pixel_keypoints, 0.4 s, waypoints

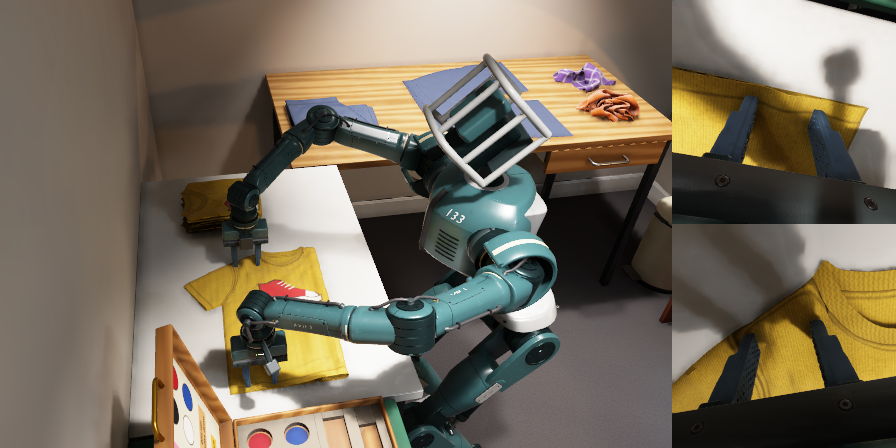R -232 97 1600, -5 79 62, 98 -8 18, 45. L -160 330 1314, -3 79 61, -98 9 -17, 46. Base. Camera 1100, 4 -78 -63

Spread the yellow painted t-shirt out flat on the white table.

R411501502401557502423553501 L424673502413733503441727501 B500500500
